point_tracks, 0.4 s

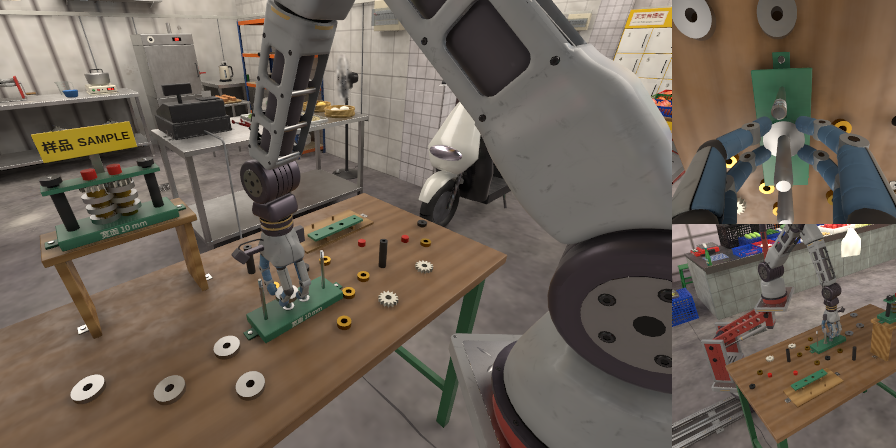R -104 138 683, 3 87 49, -63 -37 69, 25, tips 19 -20 146, 18 21 146, -18 23 146, -18 -23 146. Base. Camera 516, -2 -87 -49
0: (278.4, 240.9, 0.624)
1: (290.8, 295.4, 0.667)
2: (279.4, 284.4, 0.698)
3: (0.019, -0.020, 0.146)
4: (0.018, 0.021, 0.146)
5: (-0.018, 0.023, 0.146)
6: (-0.018, -0.023, 0.146)
base: (0.000, 0.000, 0.000)

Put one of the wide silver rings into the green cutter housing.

0: (279.8, 253.0, 0.636)
1: (289.8, 303.8, 0.685)
2: (282.3, 296.2, 0.706)
3: (0.017, -0.005, 0.140)
4: (0.020, -0.001, 0.137)
5: (-0.016, -0.002, 0.136)
6: (-0.016, 0.002, 0.136)
